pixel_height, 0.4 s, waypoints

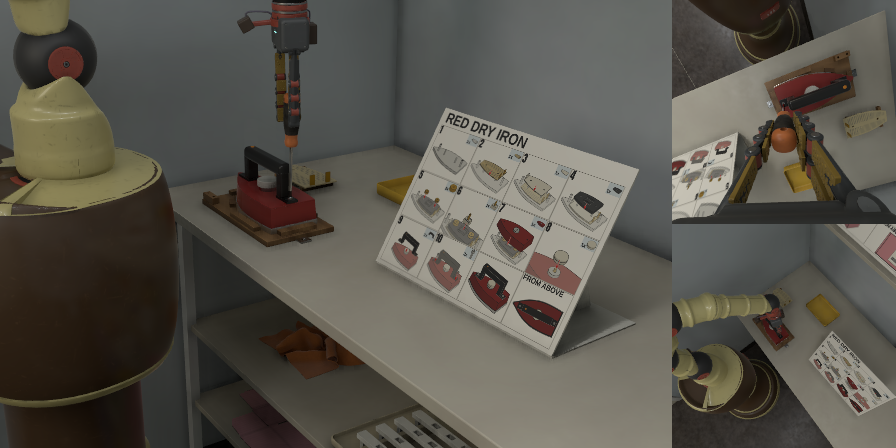R -79 463 1721, 1 100 0, -26 0 97, 31. Base. Camera 701, 0 37 93, 100 -1 0

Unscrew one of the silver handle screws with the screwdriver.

R288113236500390500491 B500500500
